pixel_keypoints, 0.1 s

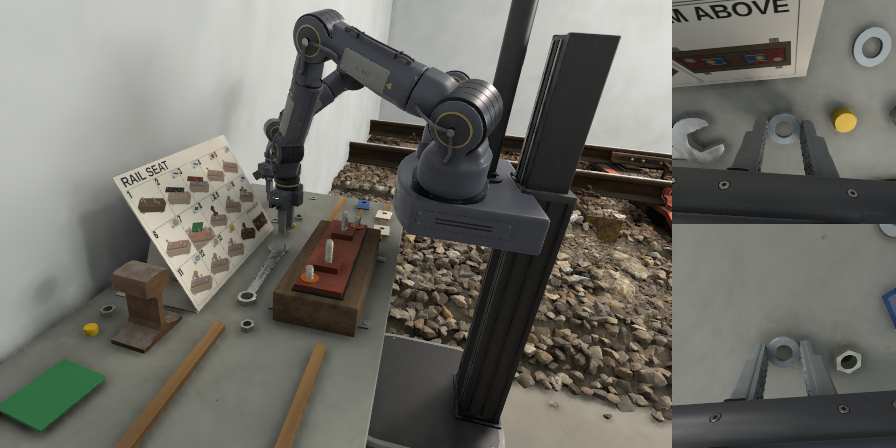R -211 -95 1336, -8 91 41, -61 28 -74, 30. L -145 9 1126, -8 91 42, 38 -36 85, 30. Base. Camera 514, 8 -91 -42

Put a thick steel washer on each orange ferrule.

R441396482443448475438450491 L451433476452491466449496488 B500500500
